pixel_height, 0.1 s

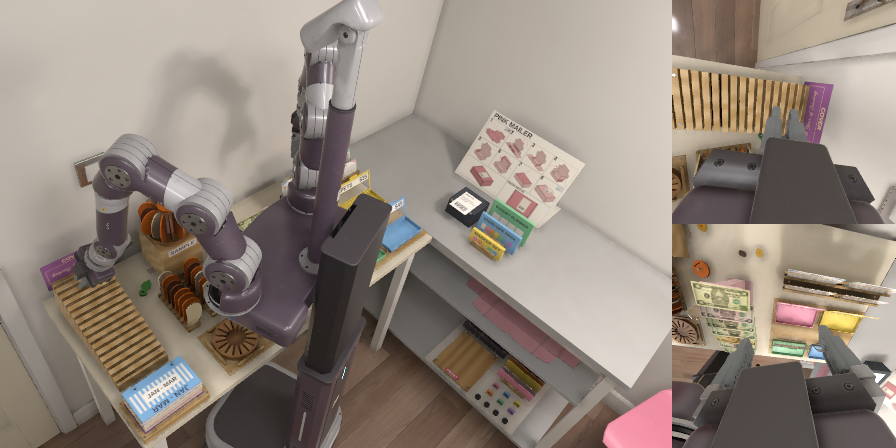R 38 1063 1367, 0 100 0, 44 0 90, 94. L -495 1161 854, -49 86 13, -59 -44 68, 12. Base. Camera 1434, 9 71 70, 99 -13 0

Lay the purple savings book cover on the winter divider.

R302146371 L081267262498502479500 B500500500
